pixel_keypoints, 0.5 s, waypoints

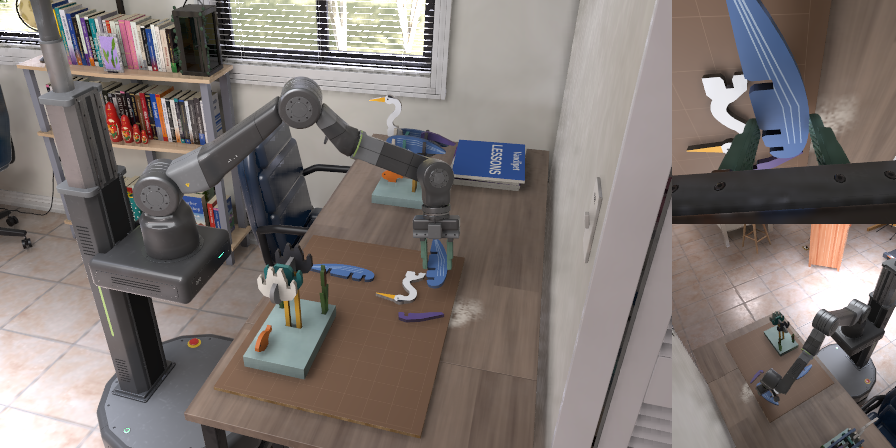R 253 100 1511, 6 97 25, 96 1 -27, 49. Base. Camera 952, -3 -85 -52

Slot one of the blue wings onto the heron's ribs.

R525447420544513429564498421 B500500500
